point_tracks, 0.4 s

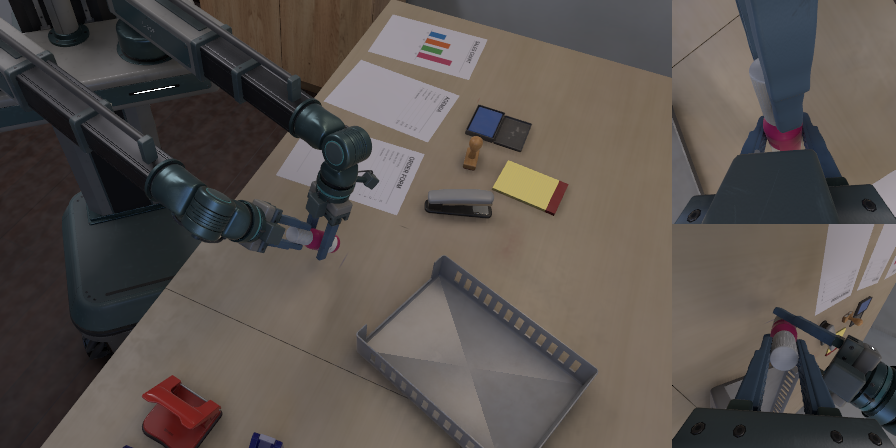R -67 22 1106, 53 16 83, 42 -90 -10, 29. L -41 42 1163, -25 72 65, -58 -65 49, 37. Camera 1009, 3 -63 -78
0: (257.4, 224.7, 1.006)
1: (293.5, 246.5, 1.108)
2: (304.2, 222.9, 1.104)
10: (329.1, 198.8, 1.085)
11: (306.0, 234.9, 1.178)
12: (322.5, 254.4, 1.149)

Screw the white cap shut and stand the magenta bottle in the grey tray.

0: (257.5, 224.6, 1.006)
1: (290.2, 237.6, 1.116)
2: (307.8, 231.8, 1.096)
10: (329.4, 198.5, 1.085)
11: (307.0, 235.9, 1.175)
12: (321.4, 252.9, 1.151)
